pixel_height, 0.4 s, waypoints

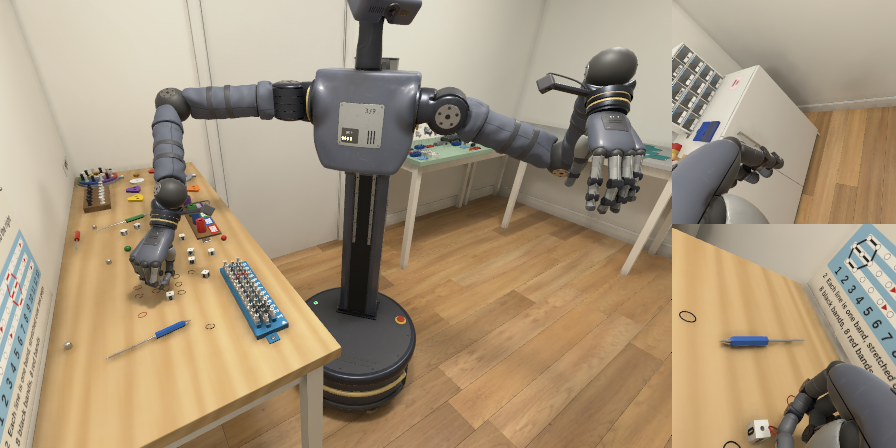R -391 500 615, -1 100 -7, -12 -7 -99, 0, tips 18 41 106, 19 52 108, 7 44 66, -10 42 59, -22 41 54. L 448 210 547, 0 100 0, 25 0 97, 96, tips 15 12 123, 21 -106 124, 4 -106 125, -13 -107 122, -28 -104 102. Base. Camera 530, 1 47 89, 100 -3 0

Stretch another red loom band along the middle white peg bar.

R181275056500499499501t500503498i500497498m500500500r500500500l501499499 L581191320 B500500500
